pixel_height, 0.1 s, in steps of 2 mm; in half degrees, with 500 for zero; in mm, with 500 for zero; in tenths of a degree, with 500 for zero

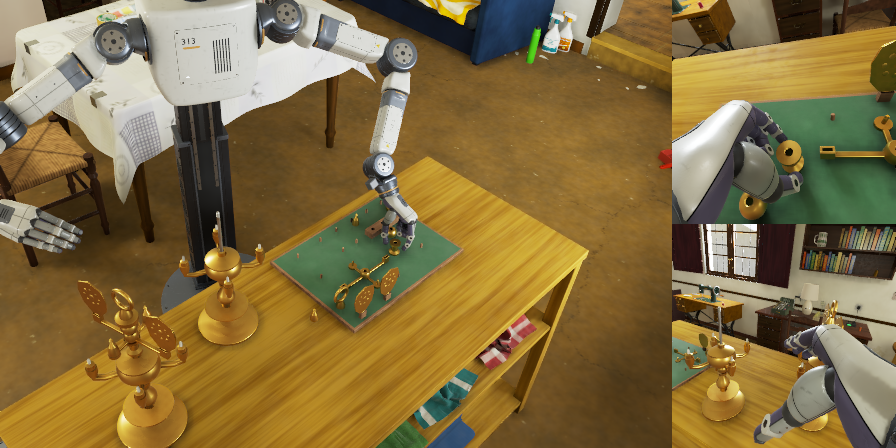R -533 978 1047, 65 72 24, 70 -44 -56, 96, tips 15 -12 123, 21 106 124, 4 106 125, -13 107 122, -28 104 102. L 223 1293 1378, -17 91 -37, -91 0 40, 24, tips 15 -19 124, 15 -74 125, 6 -43 74, -10 -40 66, -21 -39 60. Base. Camera 2156, 3 66 75, 100 -4 0

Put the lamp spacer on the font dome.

R062231589 L394244429500500500501t500500500i500500500m500500500r500500499l500500500 B500500500
